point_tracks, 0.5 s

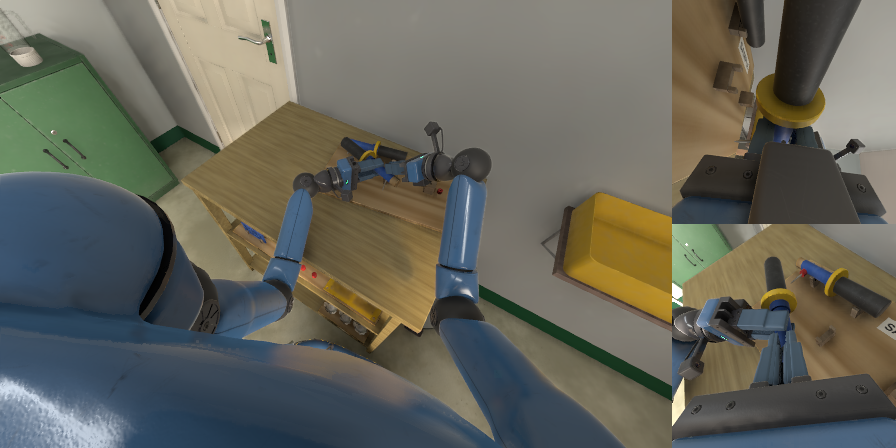R 157 -160 700, -56 -17 81, 79 -41 46, 8. L 125 -171 744, 94 -28 17, -1 -55 -84, 25. Base. Camera 1438, 0 -55 -83
0: (427.2, 166.1, 0.603)
1: (387.2, 168.1, 0.694)
2: (393.9, 165.1, 0.707)
10: (339.0, 176.1, 0.724)
11: (377.6, 160.7, 0.726)
12: (375.6, 171.7, 0.763)
base: (0.000, 0.000, 0.000)

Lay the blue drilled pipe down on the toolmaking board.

0: (427.4, 165.9, 0.603)
1: (385.4, 168.9, 0.690)
2: (395.8, 164.2, 0.710)
10: (339.1, 176.1, 0.723)
11: (377.4, 162.4, 0.731)
12: (376.0, 170.2, 0.757)
